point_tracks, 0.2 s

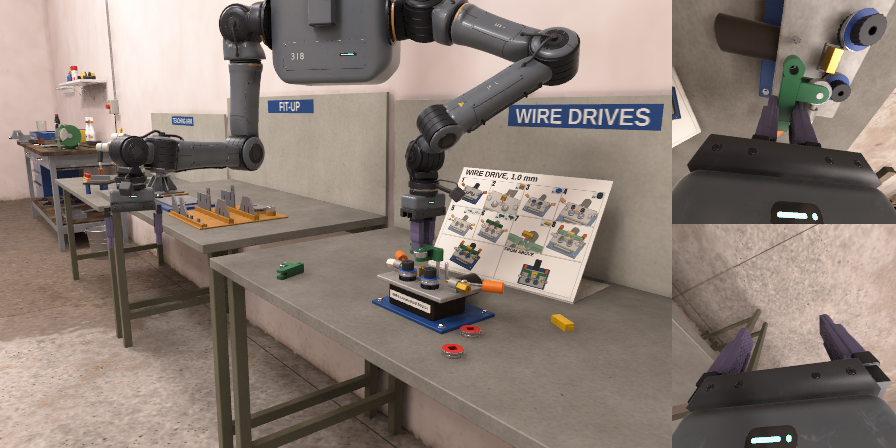R -469 40 1287, 1 99 17, -92 7 -40, 94. L 196 53 1257, 0 98 21, -82 12 -56, 20. Base. Camera 442, -1 -98 -21
0: (130.7, 188.8, 1.266)
1: (159.7, 237.9, 1.309)
2: (108.0, 242.1, 1.264)
10: (422.7, 194.2, 1.232)
11: (414.6, 247.5, 1.245)
12: (427.3, 245.0, 1.268)
base: (0.000, 0.000, 0.000)

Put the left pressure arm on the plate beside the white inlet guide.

0: (130.8, 188.8, 1.266)
1: (159.8, 237.9, 1.309)
2: (108.1, 242.1, 1.264)
10: (422.4, 196.3, 1.233)
11: (417.4, 248.9, 1.252)
12: (423.8, 247.6, 1.264)
